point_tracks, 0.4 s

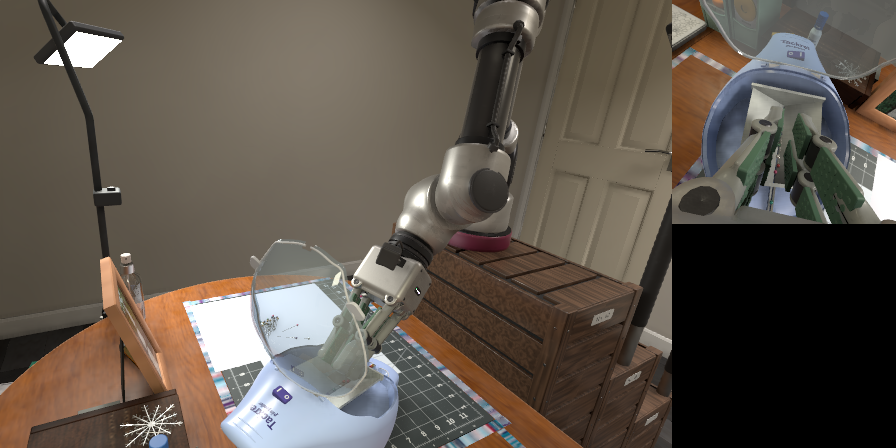R 10 167 498, -56 79 -25, -70 -28 65, 13. Camera 440, 8 -94 -32
0: (392.1, 276.8, 0.528)
1: (352.2, 362.4, 0.487)
2: (333.4, 349.3, 0.508)

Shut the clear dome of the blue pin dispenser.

0: (395.6, 254.2, 0.530)
1: (359.4, 338.9, 0.486)
2: (339.2, 327.1, 0.506)
